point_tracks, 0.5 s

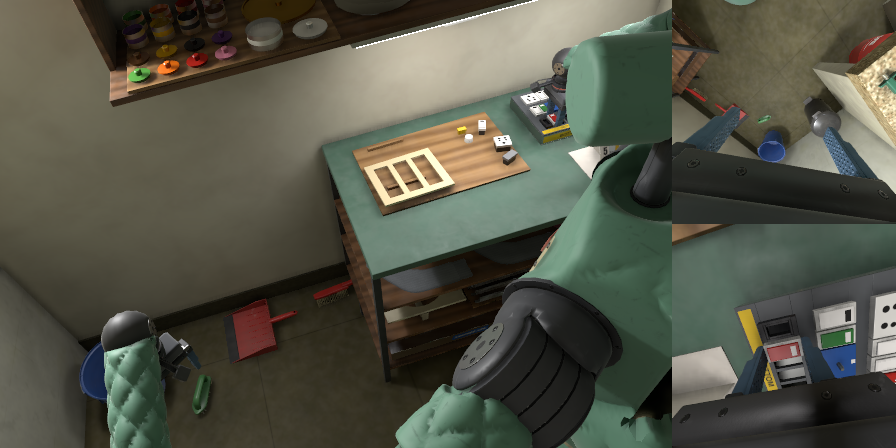R 721 -352 1746, 12 63 76, -26 -72 64, 45. L -330 327 1071, 13 64 76, -64 63 -43, 110. Base. Camera 2076, -12 -64 -76
0: (560.8, 86.2, 1.655)
1: (558.6, 122.3, 1.726)
2: (548.3, 110.7, 1.767)
10: (148.5, 358.1, 0.980)
11: (146.2, 409.7, 1.043)
12: (196.1, 360.6, 1.099)
base: (0.000, 0.000, 0.000)

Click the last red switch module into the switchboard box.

0: (560.3, 88.0, 1.660)
1: (557.4, 123.1, 1.733)
2: (548.7, 113.3, 1.769)
10: (148.3, 357.9, 0.981)
11: (146.1, 409.6, 1.044)
12: (195.9, 360.4, 1.100)
